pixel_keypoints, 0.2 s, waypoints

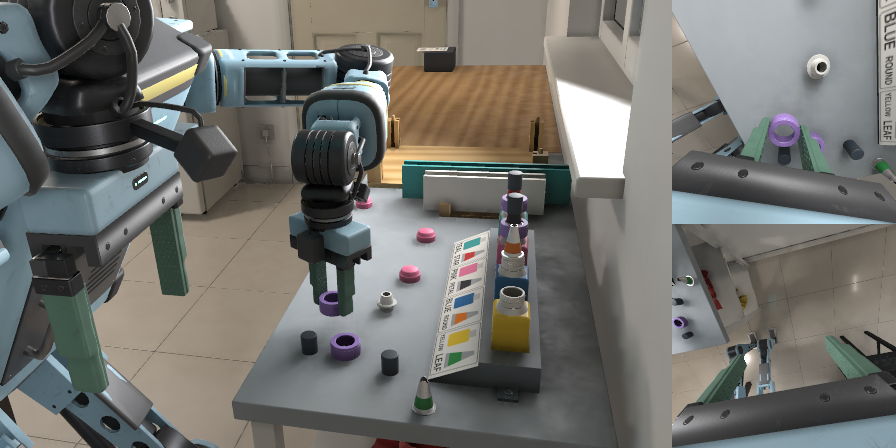R -142 69 466, 5 91 41, -23 41 -88, 110. L -4 106 919, 5 92 40, 71 25 -66, 39. Base. Camera 515, -5 -91 -41

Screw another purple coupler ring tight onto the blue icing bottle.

R267403501 L510450478530580484499566476
